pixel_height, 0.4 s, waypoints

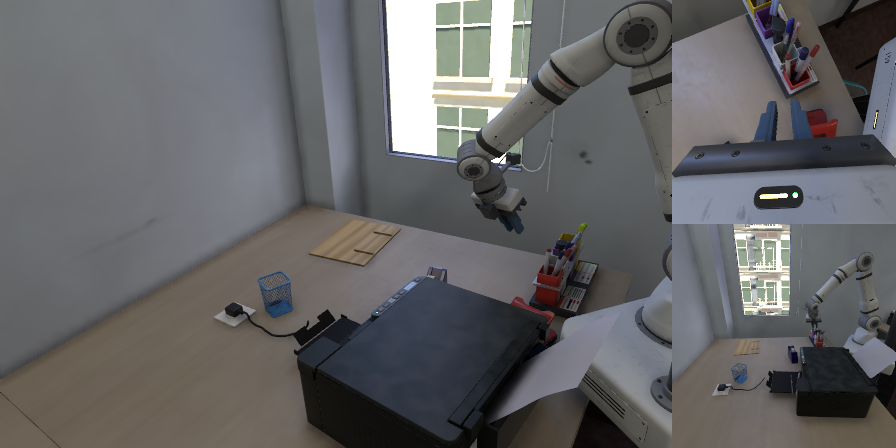R 375 546 1060, 50 85 18, 52 -12 -84, 17. Base. Camera 785, -4 43 90, 100 9 0

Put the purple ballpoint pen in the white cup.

R457242236464485529500 B500500500
